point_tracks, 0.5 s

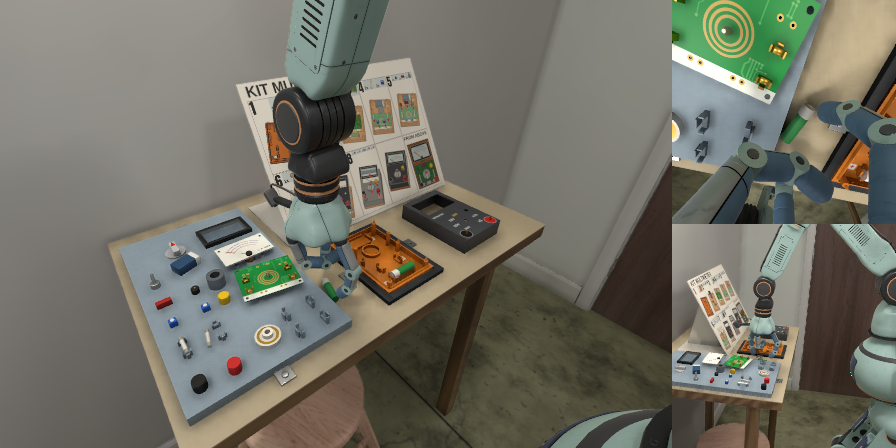R -24 85 554, 1 84 55, 92 -22 33, 56, tips 0 28 103, 35 20 147, -35 20 147. Camera 399, -1 -83 -55
0: (317.0, 211.5, 0.488)
1: (296.3, 284.2, 0.541)
2: (341.9, 270.9, 0.566)
3: (0.000, 0.028, 0.103)
4: (0.035, 0.020, 0.147)
5: (-0.035, 0.020, 0.147)

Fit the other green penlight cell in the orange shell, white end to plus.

0: (316.5, 216.2, 0.492)
1: (296.0, 288.3, 0.545)
2: (341.2, 274.3, 0.571)
3: (0.000, 0.027, 0.099)
